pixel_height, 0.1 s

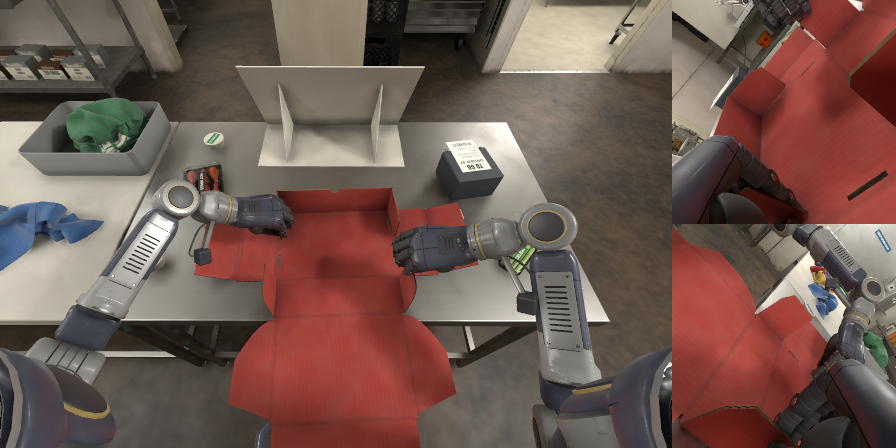R 147 526 260, -21 95 21, -98 -21 -5, 0, tips 15 41 123, 21 53 126, 4 53 125, -11 66 122, -31 80 111. L -131 581 382, 21 95 23, -96 24 -12, 0, tips 13 -41 123, 21 -52 126, 4 -54 125, -12 -56 122, -29 -60 109. Base. Head 0 55. Camera 605, 0 82 57, 100 0 0

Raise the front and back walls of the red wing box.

R408262078481500500500t503525488i499486495m500491496r500500500l500500500 L280233017499499499501t513475489i498519491m500504498r500505498l498504499 B500500500
